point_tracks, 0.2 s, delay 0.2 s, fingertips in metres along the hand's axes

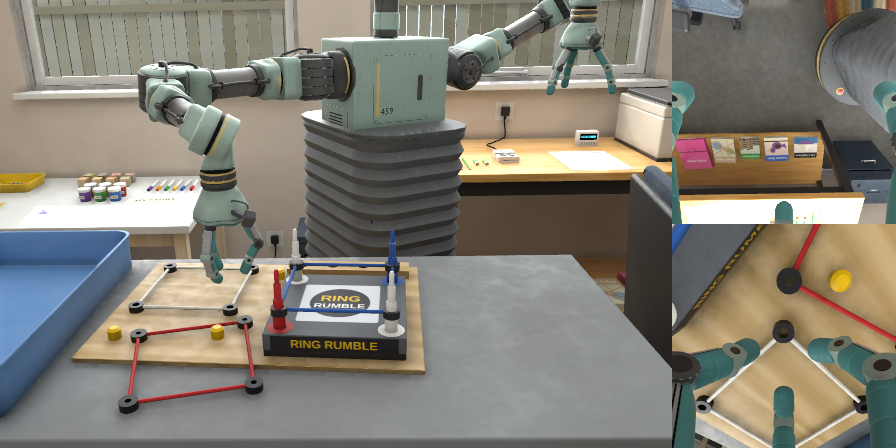R -192 77 1057, 2 94 34, -99 8 -15, 44, tips 0 -30 146, 26 15 147, -26 15 147. L 581 -332 1461, 2 94 34, -88 17 -43, 142, tips 0 82 147, 71 -41 147, -71 -41 147. Base. Camera 528, -2 -94 -34
0: (219.7, 202.0, 1.016)
1: (244.1, 265.5, 1.062)
2: (207.2, 268.8, 1.053)
3 thumb: (0.000, -0.030, 0.146)
4 index: (0.026, 0.015, 0.147)
5 middle: (-0.026, 0.015, 0.147)
10: (580.6, 34.1, 1.420)
11: (550.2, 88.5, 1.426)
12: (597.9, 83.5, 1.496)
13 thumb: (0.000, 0.082, 0.147)
14 index: (0.071, -0.041, 0.147)
15 middle: (-0.071, -0.041, 0.147)
base: (0.000, 0.000, 0.000)

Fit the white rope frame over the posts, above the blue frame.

0: (220.0, 214.2, 1.026)
1: (244.3, 276.7, 1.071)
2: (207.9, 280.1, 1.062)
10: (580.6, 34.1, 1.420)
11: (550.1, 88.4, 1.426)
12: (597.9, 83.5, 1.496)
